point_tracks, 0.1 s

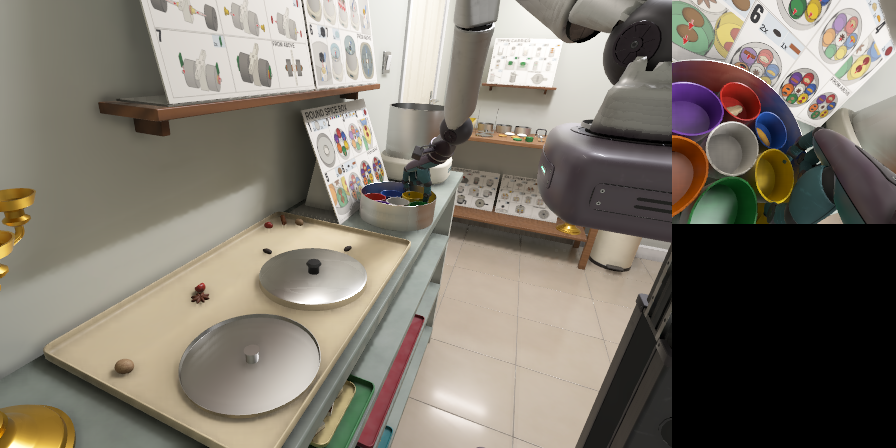R 231 -82 1088, 10 87 49, -57 -35 74, 33, tips 15 14 124, 15 80 125, 6 45 63, -10 42 56, -22 42 51. Base. Camera 400, 4 -92 -40
0: (415.9, 154.2, 1.030)
1: (422.7, 197.0, 1.068)
2: (409.1, 191.6, 1.108)
3: (0.015, 0.014, 0.124)
4: (0.015, 0.080, 0.125)
5: (0.006, 0.045, 0.063)
6: (-0.010, 0.042, 0.056)
7: (-0.022, 0.042, 0.051)
base: (0.000, 0.000, 0.000)

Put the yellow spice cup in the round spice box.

0: (415.6, 156.5, 1.032)
1: (420.4, 198.4, 1.076)
2: (410.7, 194.4, 1.104)
3: (0.016, 0.028, 0.122)
4: (0.017, 0.065, 0.124)
6: (-0.011, 0.042, 0.056)
7: (-0.021, 0.041, 0.051)
